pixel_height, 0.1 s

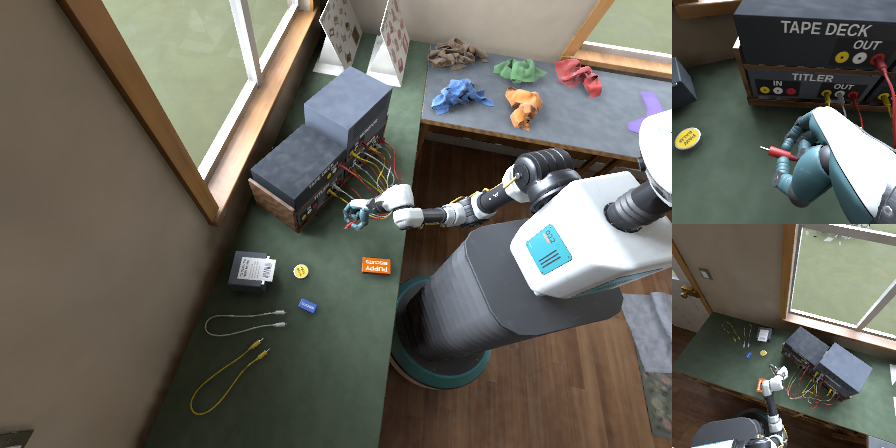R 81 946 509, -33 84 -43, -60 16 78, 1, tips 17 35 106, 19 56 108, 7 45 63, -10 43 56, -22 42 51. Base. Camera 1054, 3 88 48, 100 -3 0

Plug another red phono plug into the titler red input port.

R346220121499521499499t501505498i501495498m500500499r500500500l500500500 B500500500
